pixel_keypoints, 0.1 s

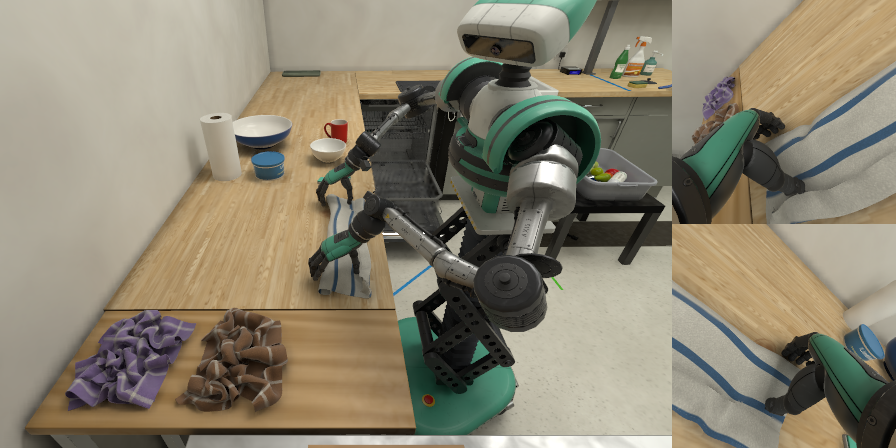R 1 -76 1204, 2 82 57, -100 4 -2, 72, tips 15 3 125, 21 90 125, 4 90 126, -12 91 122, -27 89 109. L 1 119 924, 2 82 57, 100 -1 -1, 88, tips 15 5 124, 21 -98 125, 4 -99 125, -12 -99 121, -28 -98 106. Base. Camera 1557, -1 -82 -57

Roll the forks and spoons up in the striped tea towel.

R498418501515465501485467501t500500500i500500500m500500500r500500500l499504499 L499512502520568502479568501t500500500i500501500m500500500r500500500l500500500
